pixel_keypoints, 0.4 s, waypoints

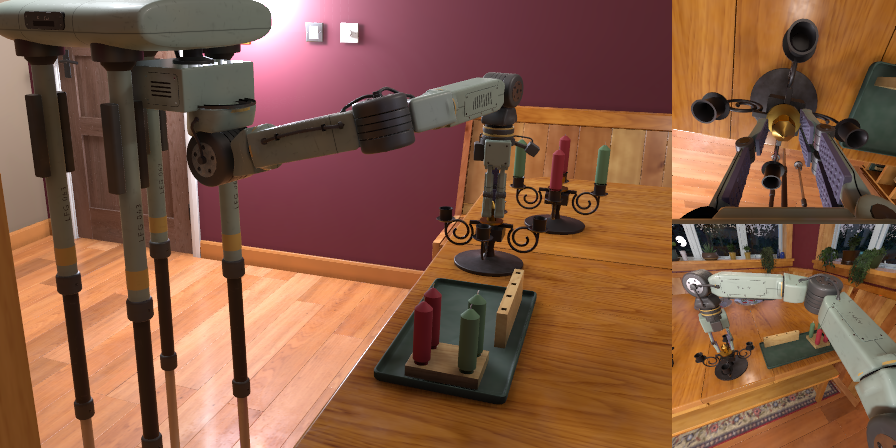R 336 -39 1492, 0 95 31, -19 30 -94, 40. Base. Camera 1324, 0 -95 -30

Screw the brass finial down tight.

R659389500643468495667475506 B500500500
